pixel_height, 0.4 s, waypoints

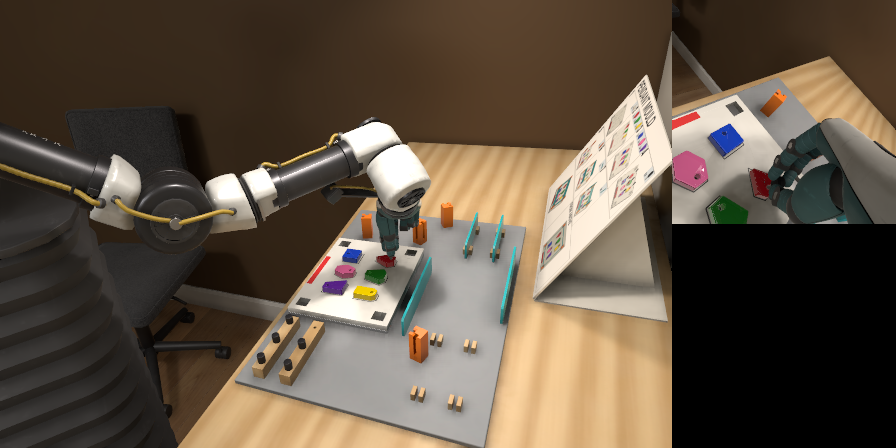R 47 496 777, -1 100 6, 5 -6 100, 2, tips 15 38 124, 24 54 125, 6 56 125, -10 43 56, -22 41 51. Base. Camera 559, -5 49 87, 99 10 0

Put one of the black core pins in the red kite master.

R389251052499500500498t501511496i498494498m499495497r500500500l501500500 B500500500
